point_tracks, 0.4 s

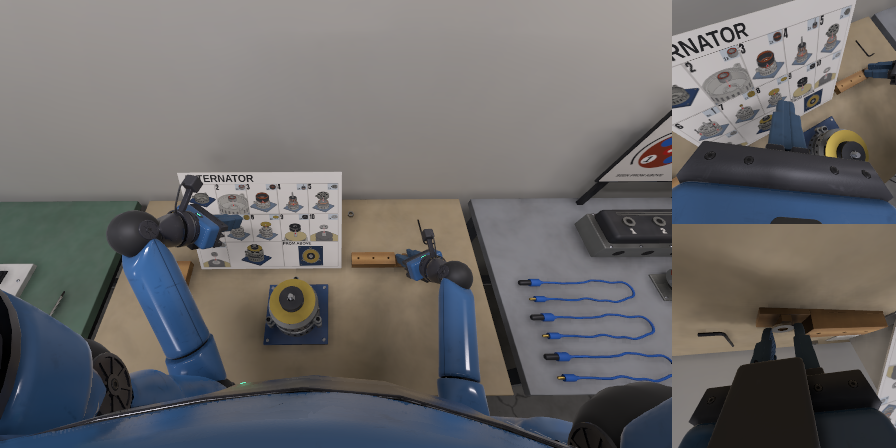R 207 97 906, -30 -11 95, -90 37 -24, 27. L -230 -5 693, 42 -9 90, 80 50 -32, 0. Base. Camera 849, 0 -54 -84
0: (427.7, 265.2, 0.792)
1: (410.8, 252.4, 0.912)
2: (397.5, 258.6, 0.901)
10: (189.0, 226.1, 0.584)
11: (237.1, 222.9, 0.689)
12: (231.0, 218.5, 0.696)
base: (0.000, 0.000, 0.000)

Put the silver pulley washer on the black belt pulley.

0: (428.3, 262.3, 0.771)
1: (406.4, 251.6, 0.887)
2: (400.7, 254.4, 0.882)
10: (189.0, 226.1, 0.584)
11: (237.1, 222.9, 0.689)
12: (230.9, 218.4, 0.696)
